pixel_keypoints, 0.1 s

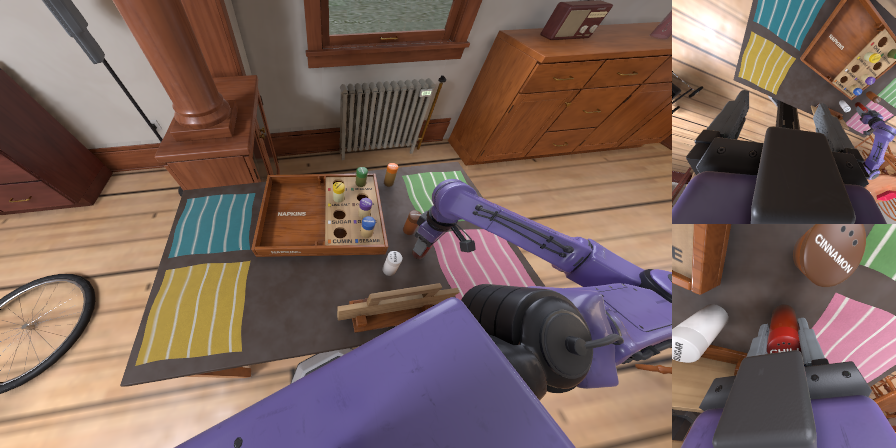R 262 64 667, 0 57 82, 77 -53 36, 39. L -341 -193 255, 0 57 82, 91 -35 24, 94. Base. Head -25 55. Camera 640, 0 -57 -82

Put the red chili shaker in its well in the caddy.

R602495494581537498592522493 L088071501 B500500500 E500500
